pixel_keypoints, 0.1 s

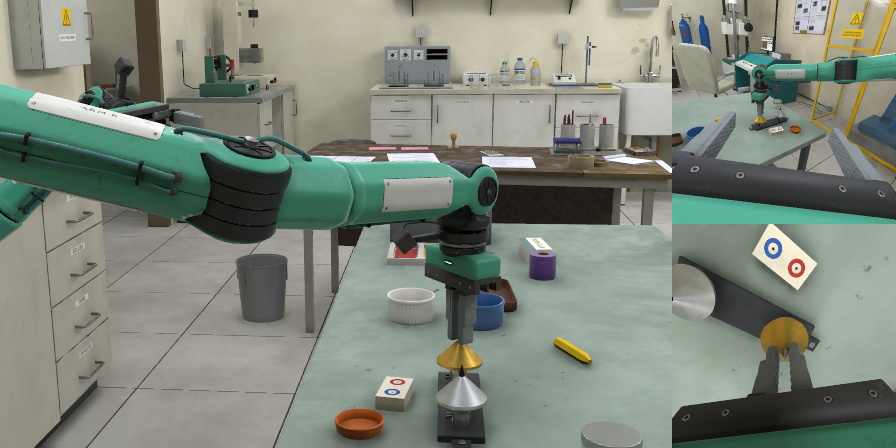R 176 154 1246, 1 98 22, -52 -18 83, 13. L -280 -160 1475, 72 21 -66, -70 25 -67, 110. Camera 509, -1 -98 -22

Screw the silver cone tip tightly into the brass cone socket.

R624538500627664501617656499 L293342500300367500364346500
